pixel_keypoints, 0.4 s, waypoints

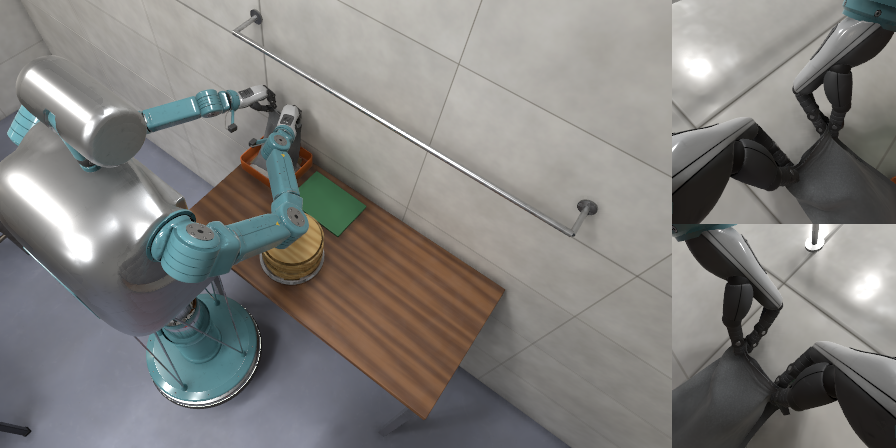R -138 -335 1506, 11 -7 99, 25 -96 -10, 0, tips 15 41 125, 24 51 126, 2 47 126. L -209 -386 1522, 44 15 88, -72 65 25, 0, tips 16 -38 125, 17 -51 125, 4 -47 126. Base. Camera 1372, 6 -50 -87

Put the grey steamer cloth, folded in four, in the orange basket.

R451352536455373533458360535t502523491i496486494m502493496 L418323534433350533438343535t501476491i503515494m501507496
